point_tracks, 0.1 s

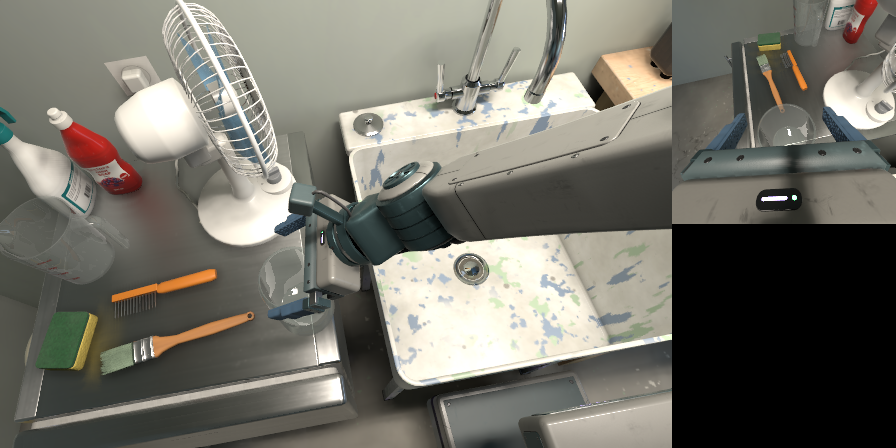R -72 60 512, -70 35 63, -1 -88 48, 110. Camera 1515, -7 -47 -88
0: (345.3, 239.3, 0.437)
1: (278.3, 316.2, 0.481)
2: (283.9, 225.1, 0.543)

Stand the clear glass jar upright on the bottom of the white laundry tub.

0: (345.5, 239.6, 0.438)
1: (278.5, 316.4, 0.482)
2: (284.1, 225.4, 0.544)
